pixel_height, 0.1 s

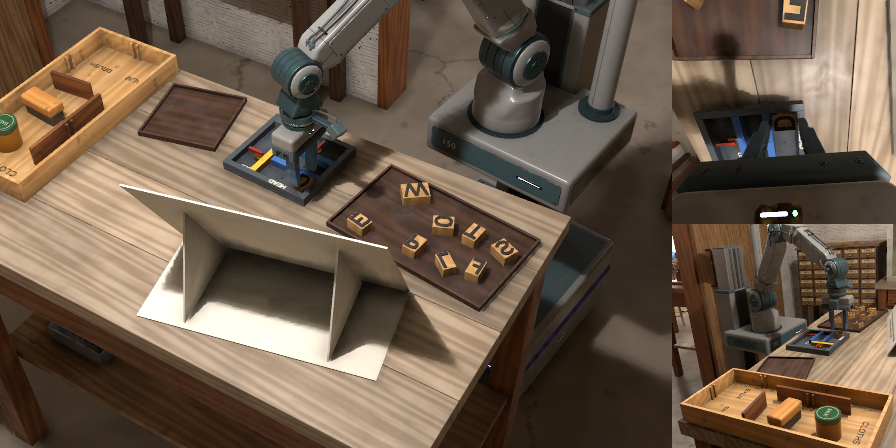R -81 1172 1293, 0 100 0, -57 0 -82, 41. Camera 1224, -1 71 70, 100 2 0

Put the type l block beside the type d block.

R319171076500486500513
